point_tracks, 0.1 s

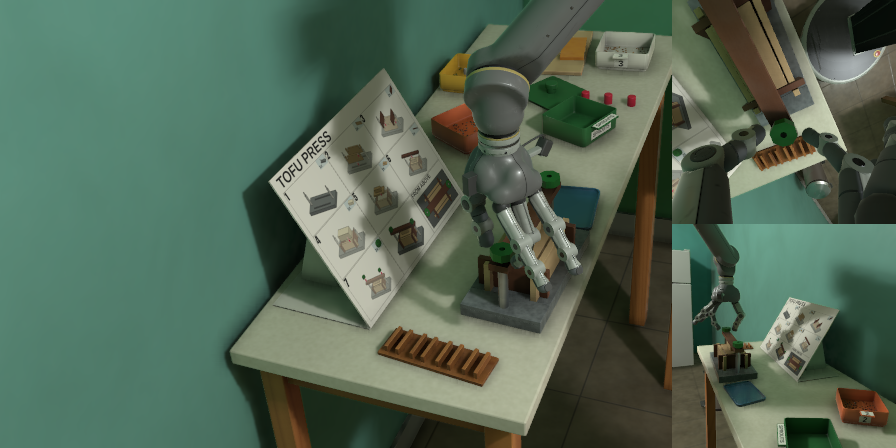R 256 33 1462, 12 83 55, 54 41 -73, 49, tips 0 -37 176, 30 124 157, 0 35 178, -30 125 157. Base. Camera 1015, -12 -82 -55
0: (499.1, 178.1, 1.396)
1: (486.2, 234.9, 1.488)
2: (516.1, 254.3, 1.437)
3: (0.000, -0.037, 0.176)
4: (0.030, 0.124, 0.157)
5: (0.000, 0.035, 0.178)
6: (-0.030, 0.125, 0.157)
base: (0.000, 0.000, 0.000)

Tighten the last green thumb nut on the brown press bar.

0: (499.2, 177.8, 1.397)
1: (482.3, 237.2, 1.484)
2: (520.5, 251.2, 1.442)
